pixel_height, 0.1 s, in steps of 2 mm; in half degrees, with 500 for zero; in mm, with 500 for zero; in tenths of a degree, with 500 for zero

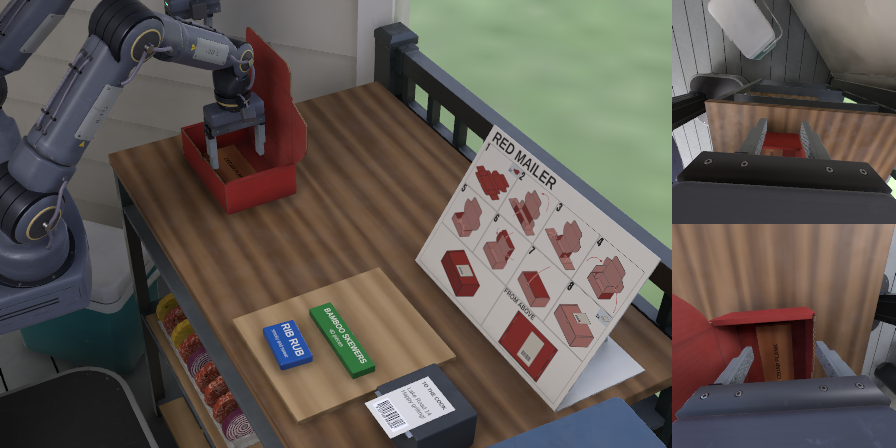R -192 1078 1580, 0 100 1, -87 1 -49, 89. L -302 988 1880, 0 100 0, 88 0 47, 48. Base. Camera 2043, 0 62 78, 100 -1 0

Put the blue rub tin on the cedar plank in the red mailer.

R241166487499501500496 L195043527 B500500500
